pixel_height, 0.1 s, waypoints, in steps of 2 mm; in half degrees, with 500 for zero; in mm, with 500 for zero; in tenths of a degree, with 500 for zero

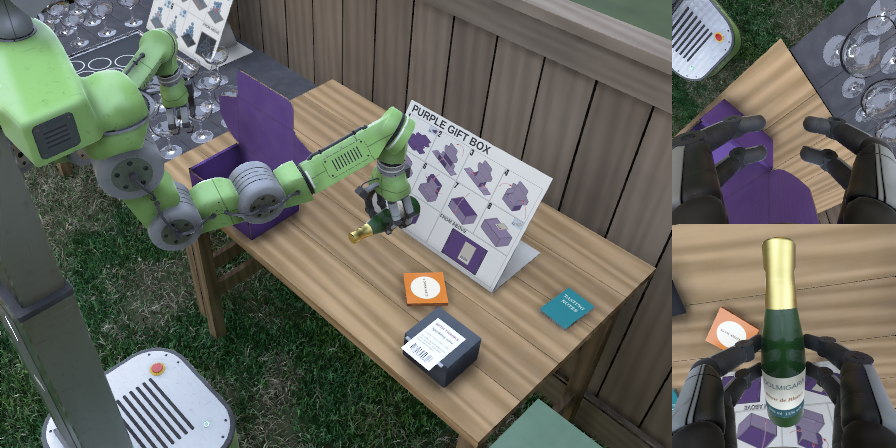R 115 1103 1174, 0 100 1, -60 -1 80, 38, tips 19 -28 146, 18 26 146, -18 29 146, -18 -30 146. L -405 1107 1551, 10 99 10, -6 -9 99, 36, tips 18 26 131, 18 -26 131, -18 -26 131, -18 26 131. Base. Camera 2033, 0 69 72, 100 0 0

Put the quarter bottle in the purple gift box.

R346205467507537499485t500523491i500469486m500464484r500537484 L185123463499500500501t500500500i500500500m500500500r500500500 B499501500
